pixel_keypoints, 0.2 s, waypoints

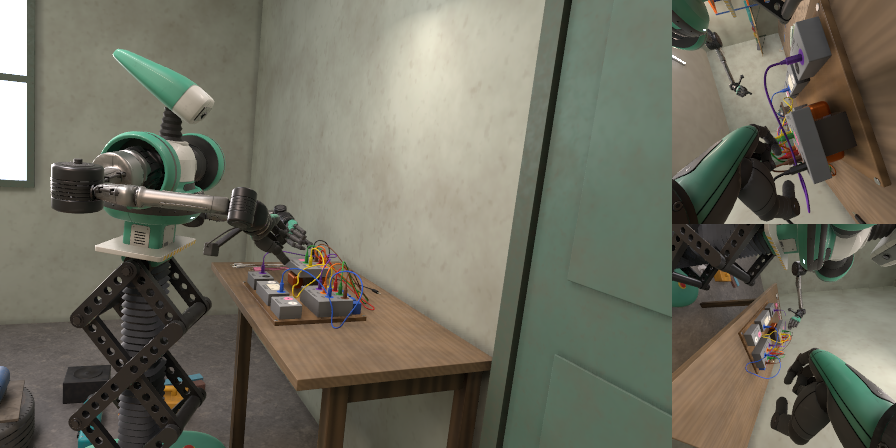R -116 79 1218, 58 67 46, -37 -29 88, 10, tips 17 30 106, 17 65 108, 6 43 74, -10 40 66, -21 39 60. L -97 89 1936, 81 53 -24, 33 -6 94, 24, tips 16 -20 108, 16 -74 108, 6 -43 74, -10 -40 66, -22 -39 60. Base. Camera 545, 9 -98 -16

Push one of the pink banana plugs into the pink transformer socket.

R413498500451555497446547502t500499500i500500499m500500500r500500499l500500500 L447484507468523518461525508t499515515i498487515m500500500r500500500l501500499 B500500500
